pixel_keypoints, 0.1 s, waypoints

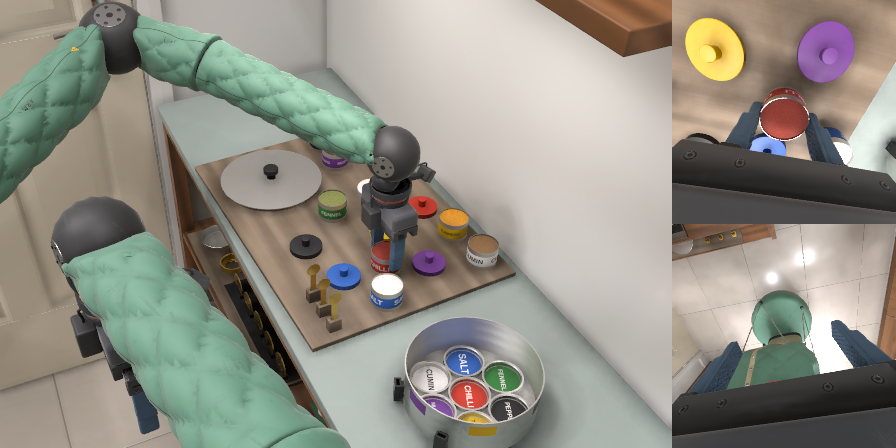R -229 178 906, -1 77 63, 45 57 -69, 110. L 88 50 1404, -1 77 63, 46 57 -69, 53. Base. Camera 975, 1 -77 -63

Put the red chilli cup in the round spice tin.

R280622500282677500314797500 L554416471559518475542486471 B500500500
